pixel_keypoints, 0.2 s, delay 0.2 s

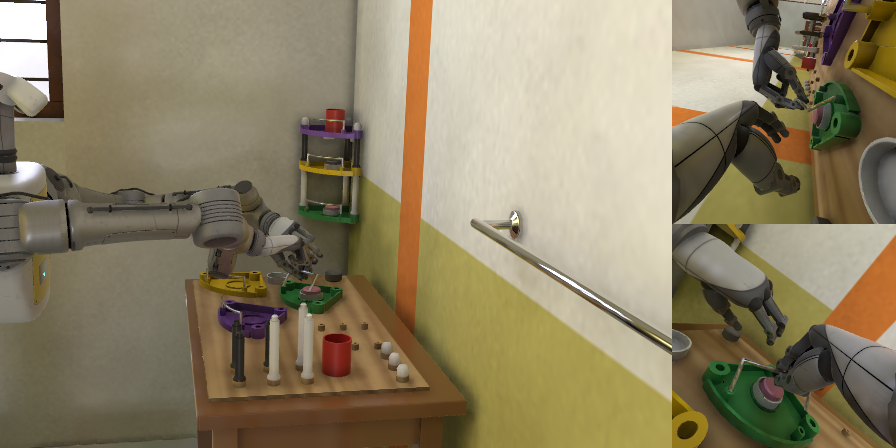R -87 125 2107, 42 81 41, 80 -55 26, 0, tips 18 47 134, 26 57 136, 7 55 134, -11 45 62. L -59 90 2207, 78 63 -2, -15 21 97, 64, tips 12 -11 134, 26 -91 136, 7 -90 136, -11 -43 72. Base. Camera 663, 3 -98 -22

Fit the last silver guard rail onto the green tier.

R442520497460581497467574497t500507498i499495498m500498499r500501499 L441507500474554502478546498t500501500i500500500m500500500r500500500
